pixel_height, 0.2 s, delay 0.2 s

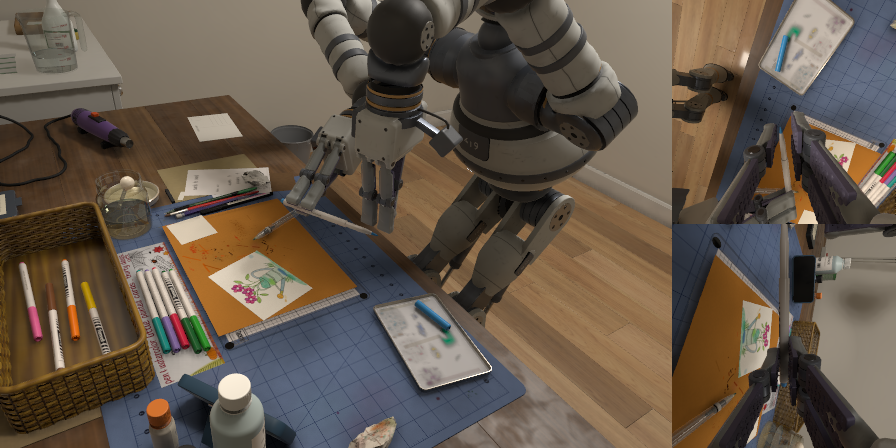R -24 389 636, -44 42 -79, -21 -91 -36, 8. L 83 347 550, 4 100 4, -59 6 -80, 16. Camera 497, 3 56 83, 100 -6 0

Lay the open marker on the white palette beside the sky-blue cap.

R304200108500500500492 L339189158503487499500
